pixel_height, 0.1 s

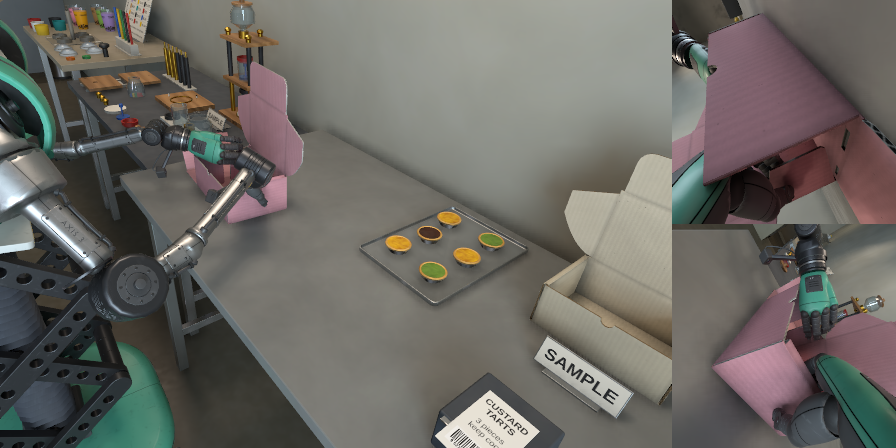R -148 553 950, 29 89 35, -53 -15 84, 15, tips 15 42 122, 21 71 125, 4 73 125, -12 73 121, -28 75 109. L -238 528 1146, 69 33 65, -69 1 73, 0, tips 13 -42 123, 21 -54 125, 4 -54 126, -12 -43 119, -28 -49 110. Base. Camera 594, 3 54 84, 100 -5 0

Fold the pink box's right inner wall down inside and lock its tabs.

R261200041500500500485t501512496i500496499m500498500r500499500l500500500 L239159055500500501500t505474488i499515494m501509496r500498501l500500500 B500500500
